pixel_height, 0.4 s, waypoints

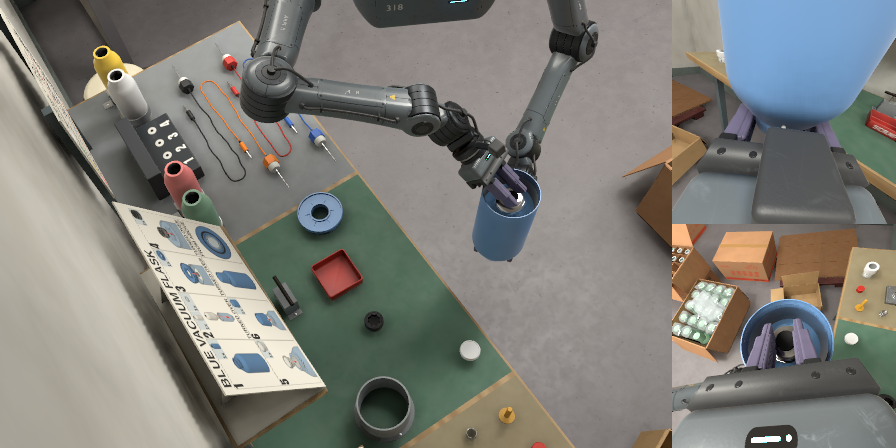R 251 1280 743, 65 63 -43, -55 -1 -84, 27. L 236 1526 739, -37 0 -93, -93 -3 37, 68. Camera 1627, -8 88 47, 100 9 0

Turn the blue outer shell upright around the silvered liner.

R513194347500500500523 L493249103499500500491
